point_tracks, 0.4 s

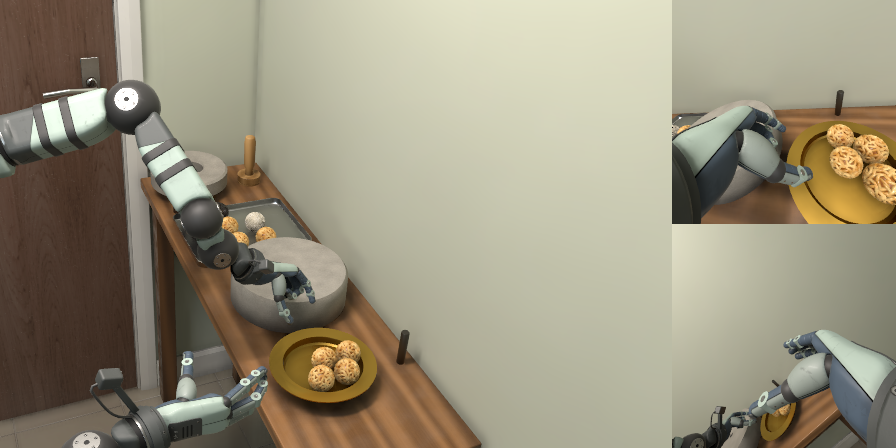R -144 185 981, 22 -54 81, 97 21 -12, 81, tips 13 -10 103, 18 89 104, 3 90 105, -11 90 102. L -65 153 1390, 43 88 20, -52 42 -75, 41, tips 13 -2 104, 12 -76 105, 5 -37 62, -8 -34 55. Base. Camera 974, 9 -85 -52
0: (188.4, 437.4, 0.883)
1: (186.3, 356.8, 0.987)
2: (260.5, 375.1, 0.975)
3: (0.013, -0.010, 0.103)
4: (0.018, 0.089, 0.104)
5: (0.003, 0.090, 0.105)
6: (-0.011, 0.090, 0.102)
10: (270.1, 249.6, 1.366)
11: (290.1, 315.4, 1.367)
12: (308.5, 298.5, 1.413)
13: (0.013, -0.002, 0.104)
14: (0.012, -0.076, 0.105)
15: (0.005, -0.037, 0.062)
16: (-0.008, -0.034, 0.055)
base: (0.000, 0.000, 0.000)

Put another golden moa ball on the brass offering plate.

0: (188.5, 437.2, 0.883)
1: (186.5, 356.8, 0.987)
2: (260.7, 375.1, 0.975)
10: (244.3, 217.6, 1.417)
11: (266.3, 279.8, 1.427)
12: (281.6, 263.2, 1.475)
14: (0.013, -0.076, 0.105)
